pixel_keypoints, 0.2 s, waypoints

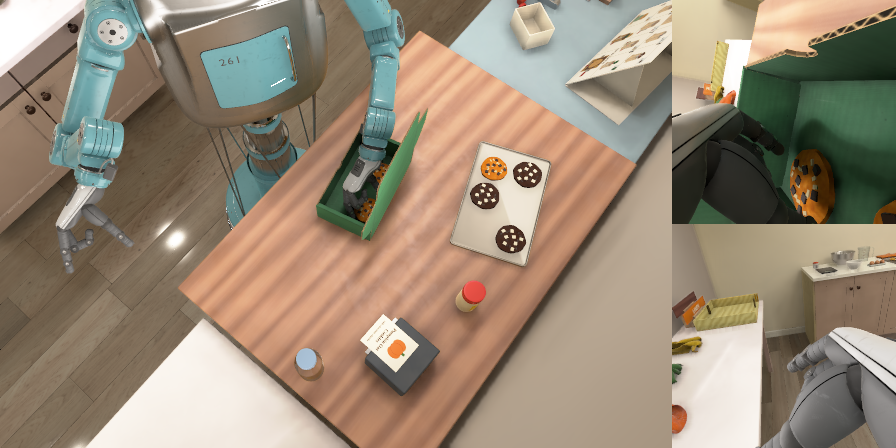R -452 58 1056, 34 86 38, -90 42 -14, 72, tips 15 -12 123, 15 105 124, 6 44 75. L 78 -53 1434, 33 67 67, 76 -60 23, 55, tips 18 1 125, 15 -95 126, 6 -43 74. Base. Camera 2250, -2 -36 -93

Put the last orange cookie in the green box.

R231462500285530500241558500t500500500i500500500m500499499 L516393476542431480517459480t498501500i500501500m500500500 B500500500
